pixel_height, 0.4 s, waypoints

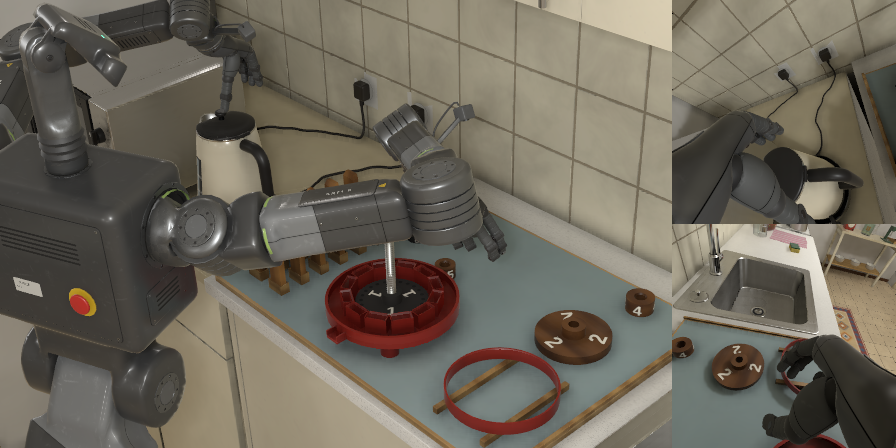R 172 994 1496, 35 92 16, 42 0 -91, 52, tips 15 13 124, 24 80 125, 6 80 126, -10 41 66, -22 39 60. L -239 898 1897, 0 100 0, -45 0 -89, 96, tips 15 12 123, 21 -106 124, 4 -106 125, -13 -107 122, -28 -104 102. Base. Camera 1186, -4 53 84, 100 7 0

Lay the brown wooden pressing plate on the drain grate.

R571297098500528497499i500500500m500500500r500500500l500500500 L240092288 B500500500
